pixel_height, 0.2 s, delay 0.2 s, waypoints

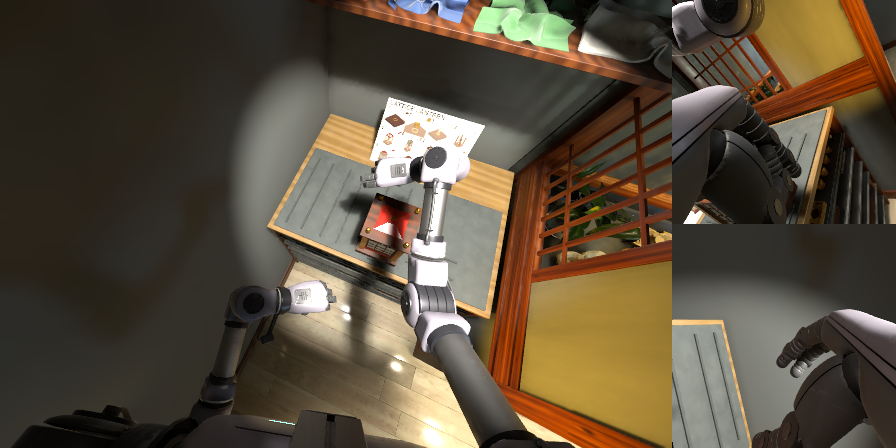R 131 621 386, -19 86 48, -98 -11 -18, 65, tips 15 7 124, 24 86 125, 5 86 125, -11 40 66, -27 38 59. L -26 696 23, 35 94 -1, -93 34 -14, 0, tips 21 -44 80, 20 -47 125, 5 -44 74, -11 -40 66, -27 -37 60. Base. Camera 1023, 0 93 36, 100 0 0

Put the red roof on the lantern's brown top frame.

R375174417506500503505t500497500i500502500m500503500r500500500l500500499 L326305327500500500501t500500500i500499501m500500500r500500500l500500500 B500500500
